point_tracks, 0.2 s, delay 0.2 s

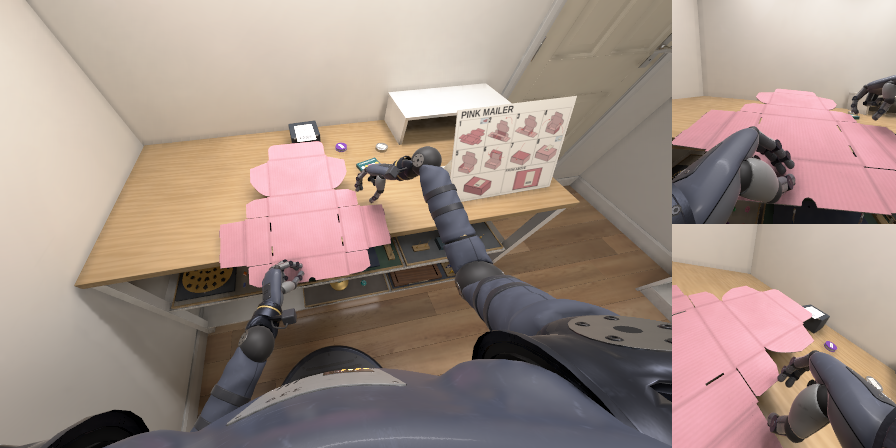R 98 -102 740, -29 64 71, -61 -70 39, 44, tips 15 17 124, 24 77 126, 6 76 125, -10 40 66, -21 39 59. L -110 137 656, 52 -12 85, 49 86 -17, 5, tips 15 -37 124, 24 -57 125, 6 -57 125, -10 -40 66, -22 -39 60. Base. Head -10 55. Camera 1412, 0 -58 -81
0: (380.4, 161.8, 0.654)
1: (371.3, 198.6, 0.727)
2: (358.5, 186.1, 0.752)
3: (0.015, 0.017, 0.124)
4: (0.024, 0.077, 0.126)
5: (0.006, 0.076, 0.125)
6: (-0.010, 0.040, 0.066)
7: (-0.021, 0.039, 0.059)
10: (265.7, 284.5, 0.554)
11: (299.5, 273.7, 0.654)
12: (295.6, 266.1, 0.658)
13: (0.015, -0.037, 0.124)
14: (0.024, -0.057, 0.125)
15: (0.006, -0.057, 0.125)
16: (-0.010, -0.040, 0.066)
17: (-0.022, -0.039, 0.060)
base: (0.000, 0.000, 0.000)
head: (-0.176, 0.951)

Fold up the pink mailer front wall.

0: (383.0, 157.3, 0.677)
1: (368.2, 194.7, 0.729)
2: (358.6, 182.4, 0.765)
10: (265.8, 284.4, 0.555)
11: (299.5, 273.8, 0.655)
12: (295.6, 266.2, 0.659)
15: (0.007, -0.057, 0.125)
16: (-0.010, -0.040, 0.067)
17: (-0.021, -0.039, 0.060)
